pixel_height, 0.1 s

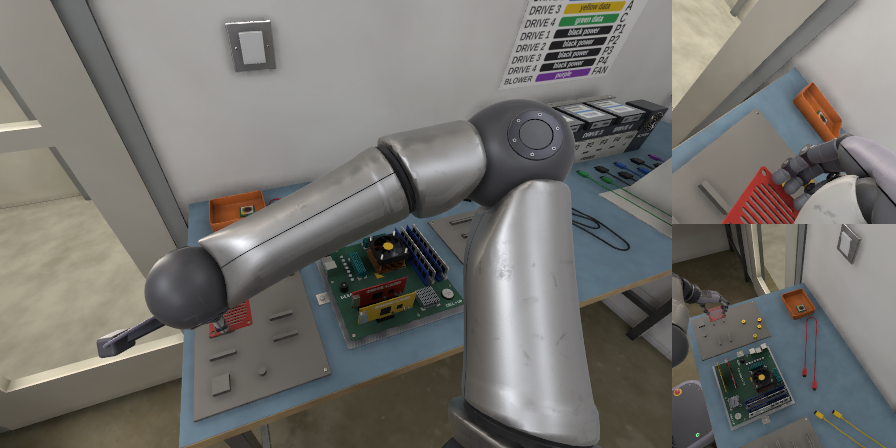R -169 391 246, 0 100 0, -33 0 95, 45, tips 12 10 104, 17 66 105, 3 68 105, -10 62 102. Base. Head -30 42. Camera 476, 0 67 74, 100 0 0

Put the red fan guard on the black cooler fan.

R260288091500500500485t501515498i500492499m500496499r500500500 B500500500 E499500
